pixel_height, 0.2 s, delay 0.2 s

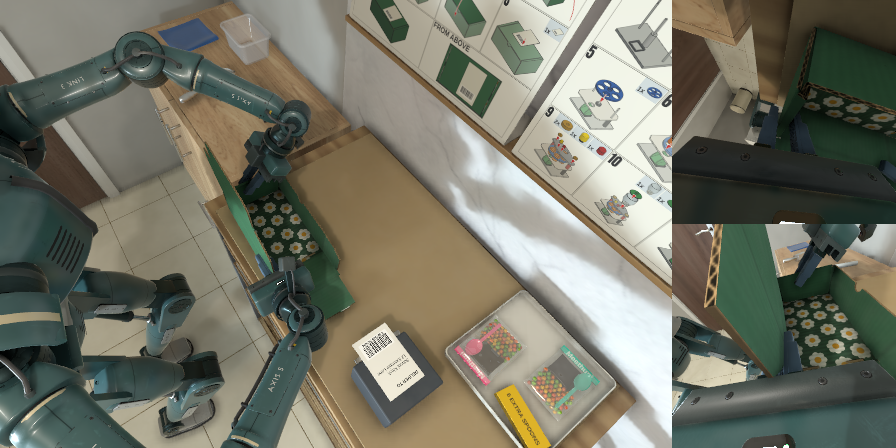R -132 734 369, -48 37 80, 85 -2 52, 3. L -190 746 566, -58 78 -25, 52 12 -84, 17. Base. Camera 815, 2 85 53, 100 -2 0

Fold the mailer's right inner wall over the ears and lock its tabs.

R264260078499501499497 L244184068508501504483 B500500500
